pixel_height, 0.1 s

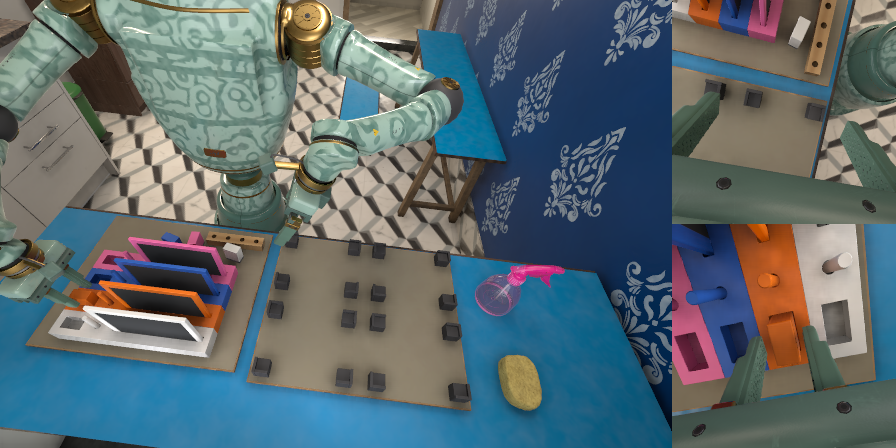R -509 642 285, 18 98 -1, -10 1 -100, 34. L -68 493 398, -41 91 4, 9 0 100, 110. Base. Camera 724, 5 79 61, 100 -7 0

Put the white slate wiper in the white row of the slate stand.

R074279120501517489500 L286215231 B500500500
